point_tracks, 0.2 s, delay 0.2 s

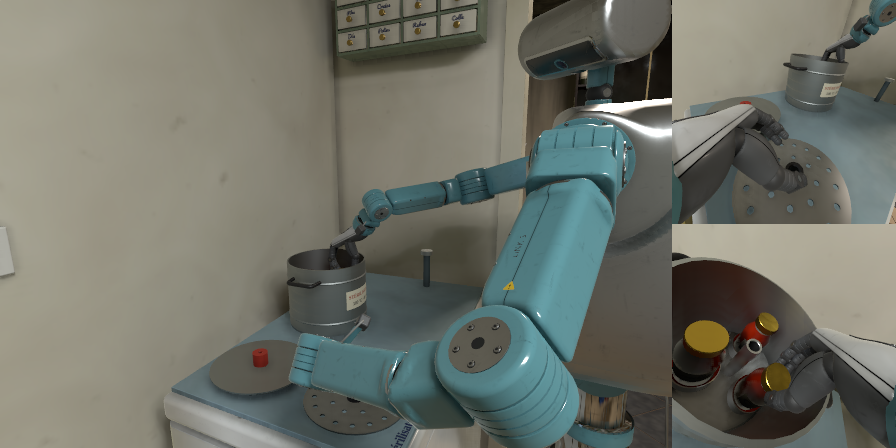R 24 135 1166, 4 98 20, -80 -9 60, 36, tips 15 18 124, 24 70 125, 6 69 125. L 19 273 766, 56 54 63, 68 12 -72, 58, tips 15 -10 125, 21 -83 125, 5 -83 125. Base. Camera 504, -4 -98 -19
0: (342.0, 229.1, 1.143)
1: (351.4, 271.2, 1.150)
2: (335.6, 268.1, 1.183)
3: (0.015, 0.018, 0.124)
4: (0.024, 0.070, 0.125)
5: (0.006, 0.069, 0.125)
10: (306.5, 344.7, 0.691)
11: (359.9, 374.8, 0.738)
12: (331.1, 359.2, 0.794)
13: (0.015, -0.010, 0.125)
14: (0.021, -0.083, 0.125)
15: (0.005, -0.083, 0.125)
base: (0.000, 0.000, 0.000)

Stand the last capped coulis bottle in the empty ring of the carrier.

0: (342.0, 229.0, 1.142)
1: (349.3, 270.8, 1.154)
2: (337.7, 268.5, 1.178)
3: (0.017, 0.043, 0.118)
4: (0.022, 0.057, 0.122)
5: (0.006, 0.058, 0.121)
10: (303.8, 357.4, 0.686)
11: (357.3, 388.6, 0.731)
12: (328.7, 371.8, 0.788)
